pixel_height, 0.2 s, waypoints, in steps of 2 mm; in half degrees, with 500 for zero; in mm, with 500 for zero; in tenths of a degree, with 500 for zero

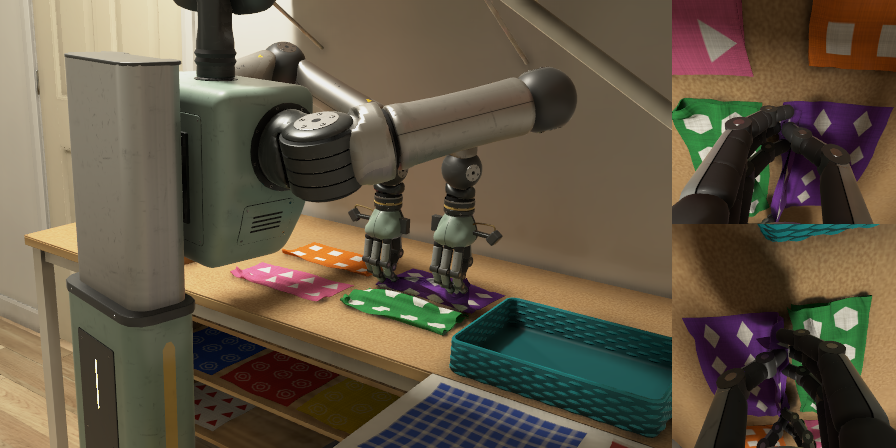R 250 534 1424, 1 100 1, -64 2 -77, 0, tips 0 -6 143, 23 1 144, 0 11 147, -23 2 144. L 121 558 1543, 1 100 2, 65 -2 76, 0, tips 0 7 144, 23 1 144, 0 -11 148, -23 2 144. Base. Camera 1373, 1 28 96, 100 -3 0

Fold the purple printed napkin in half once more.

R456278423503500498500t500508496i500500500m500490497r500500500 L386269411503500498500t500491496i500500499m500512496r500500500 B500500500
